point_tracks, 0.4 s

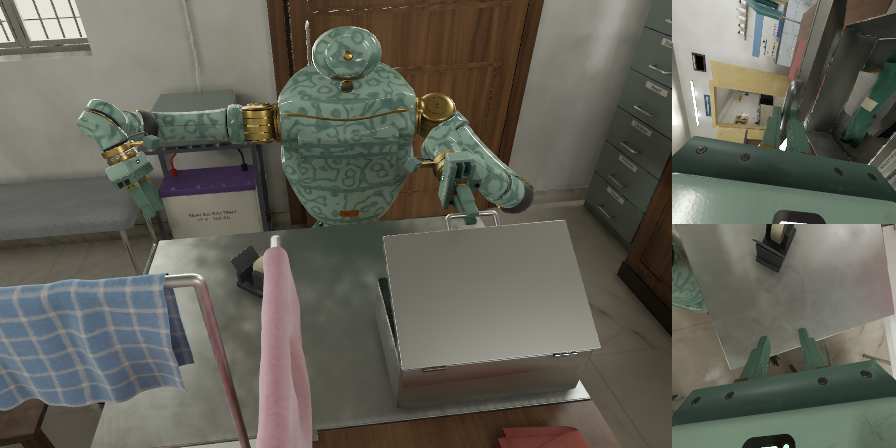R -409 -34 1033, 38 86 34, 2 36 -93, 40. L 249 -17 851, 10 71 -69, 2 70 72, 10. Base. Camera 769, -3 -81 -59
0: (123.6, 159.0, 0.992)
1: (156.8, 203.3, 1.061)
2: (147.5, 212.2, 1.005)
10: (451.8, 172.3, 0.934)
11: (468.2, 219.4, 0.862)
12: (471.3, 207.9, 0.840)
base: (0.000, 0.000, 0.000)

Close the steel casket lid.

0: (123.4, 159.3, 0.991)
1: (156.7, 203.6, 1.060)
2: (147.3, 212.4, 1.004)
10: (451.4, 173.3, 0.936)
11: (467.6, 220.2, 0.864)
12: (470.5, 210.1, 0.845)
